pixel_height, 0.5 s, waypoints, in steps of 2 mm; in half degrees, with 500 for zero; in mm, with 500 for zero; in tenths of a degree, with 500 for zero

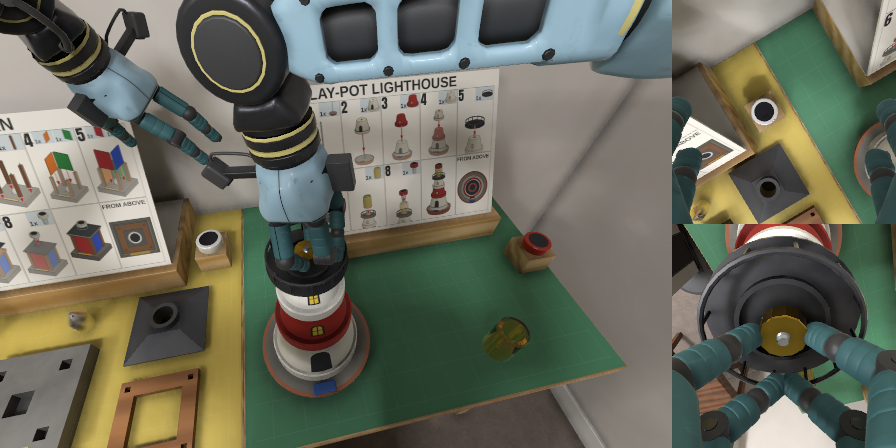R -17 285 220, 18 98 -3, 17 0 98, 23, tips 18 -20 130, 19 19 130, -19 5 130, -19 -5 130. L -239 248 393, 14 91 40, 94 0 -33, 112, tips 18 64 131, 19 -64 131, -19 -64 131, -19 64 131. Base. Camera 1331, 0 74 67, 100 0 0

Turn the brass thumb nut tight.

R319248524500511500485t501524489i499464480m500467475r500532476 L168136541t500500500i500499500m500499500r500500500 B500500500
